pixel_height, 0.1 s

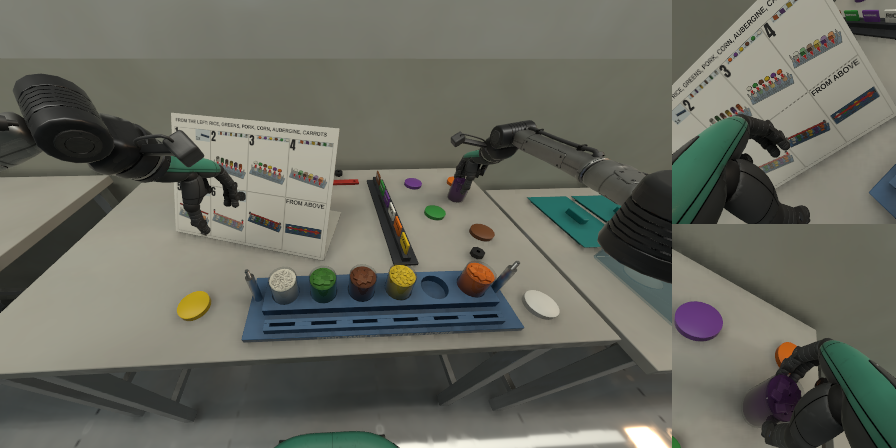R 396 381 600, 1 100 0, 21 0 98, 46, tips 15 15 125, 24 77 125, 6 77 125, -10 40 65, -22 39 58. L -217 268 320, 0 100 -1, -22 -1 -97, 64, tips 15 -7 125, 24 -86 126, 6 -86 126, -10 -40 66, -22 -39 59. Base. Head -2 34. Camera 437, 0 68 74, 100 -1 0

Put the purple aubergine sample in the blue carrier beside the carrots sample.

R462182063500499500484t501516497i499491499m500492498r500500497l501501497 L218212168500500500501t500500500i500500500m500500500r500500500l500500500 B500500500 E501499
